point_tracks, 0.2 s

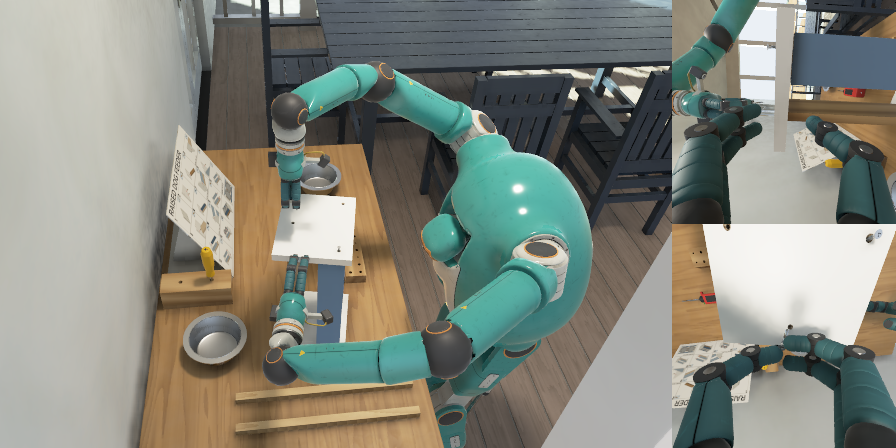R -101 -51 1285, -4 73 68, 5 69 -73, 0, tips 0 -10 130, 12 8 130, -12 6 130. L -77 102 1225, 10 -68 73, -4 73 68, 49, tips 0 33 145, 12 -33 147, -12 -32 147. Base. Camera 1283, 4 -73 -68
0: (289.3, 157.2, 1.203)
1: (290.2, 197.4, 1.293)
2: (290.1, 203.3, 1.278)
3: (0.000, -0.010, 0.130)
4: (0.012, 0.008, 0.130)
5: (-0.012, 0.006, 0.130)
10: (290.5, 315.3, 1.138)
11: (299.2, 281.4, 1.249)
12: (299.0, 259.6, 1.202)
13: (0.000, 0.033, 0.145)
14: (0.012, -0.033, 0.147)
15: (-0.012, -0.032, 0.147)
base: (0.000, 0.000, 0.000)

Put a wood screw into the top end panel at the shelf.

0: (289.3, 157.0, 1.203)
1: (290.1, 197.3, 1.293)
2: (290.1, 203.2, 1.278)
3: (0.000, -0.008, 0.129)
4: (0.012, 0.005, 0.129)
5: (-0.012, 0.005, 0.131)
10: (290.4, 315.3, 1.138)
11: (299.2, 281.4, 1.249)
12: (299.0, 259.7, 1.202)
15: (-0.012, -0.033, 0.147)
